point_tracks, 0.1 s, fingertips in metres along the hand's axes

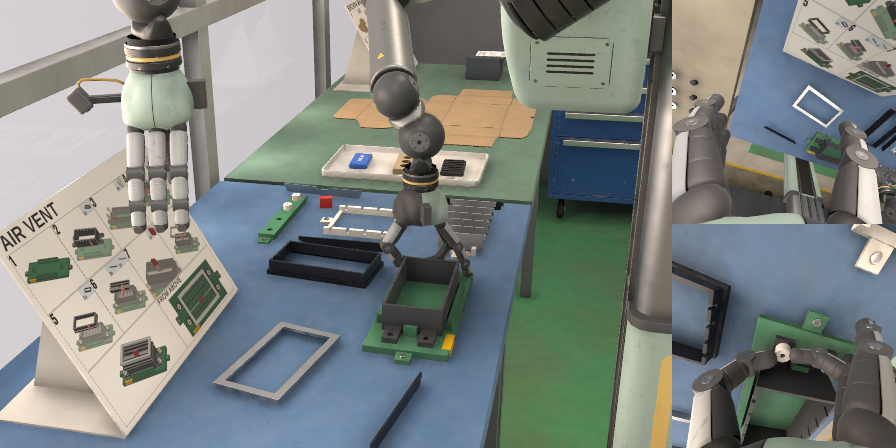R 143 74 1520, 2 93 38, 99 -6 10, 12, tips 0 -16 128, 23 85 142, 0 13 129, -23 79 144. L -194 -34 1019, 2 93 38, -6 -37 93, 126, tips 0 76 145, 23 -74 147, 0 -74 147, -23 -74 147. Base. Camera 679, -2 -92 -38
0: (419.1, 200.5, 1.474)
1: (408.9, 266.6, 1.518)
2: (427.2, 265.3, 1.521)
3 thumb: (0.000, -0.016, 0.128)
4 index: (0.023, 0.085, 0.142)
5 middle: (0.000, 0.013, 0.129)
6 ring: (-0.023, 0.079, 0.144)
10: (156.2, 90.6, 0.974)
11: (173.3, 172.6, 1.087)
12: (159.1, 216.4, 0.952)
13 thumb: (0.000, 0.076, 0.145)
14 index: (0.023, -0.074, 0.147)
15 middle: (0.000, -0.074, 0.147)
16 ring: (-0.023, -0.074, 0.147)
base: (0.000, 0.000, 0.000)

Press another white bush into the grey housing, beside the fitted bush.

0: (418.9, 200.3, 1.474)
1: (412.2, 266.1, 1.519)
2: (423.7, 265.3, 1.521)
3 thumb: (0.000, 0.003, 0.116)
4 index: (0.023, 0.085, 0.143)
5 middle: (0.000, -0.019, 0.106)
6 ring: (-0.023, 0.078, 0.145)
10: (155.8, 90.3, 0.974)
11: (173.1, 172.3, 1.087)
12: (158.7, 215.9, 0.952)
